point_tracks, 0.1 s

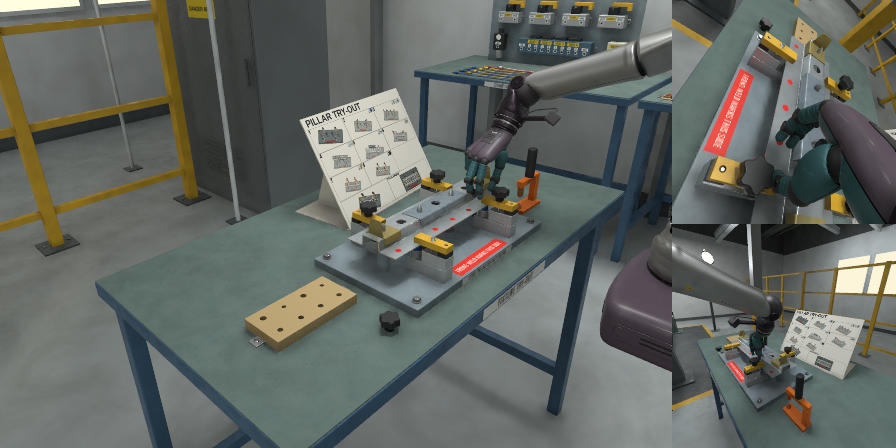R 348 -80 1209, 4 89 45, -83 28 -48, 33, tips 11 29 123, 24 76 126, 6 77 125, -10 40 66, -21 40 59. Base. Camera 591, -4 -89 -45
0: (490.6, 138.1, 1.155)
1: (493.5, 185.5, 1.222)
2: (477.6, 191.1, 1.196)
3: (0.011, 0.029, 0.123)
4: (0.024, 0.076, 0.126)
5: (0.006, 0.077, 0.125)
6: (-0.010, 0.040, 0.066)
7: (-0.021, 0.040, 0.059)
base: (0.000, 0.000, 0.000)

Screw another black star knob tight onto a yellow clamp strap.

0: (505.4, 140.8, 1.140)
1: (507.4, 187.4, 1.213)
2: (491.8, 195.9, 1.174)
3: (0.012, 0.015, 0.124)
4: (0.023, 0.076, 0.126)
base: (0.000, 0.000, -0.001)
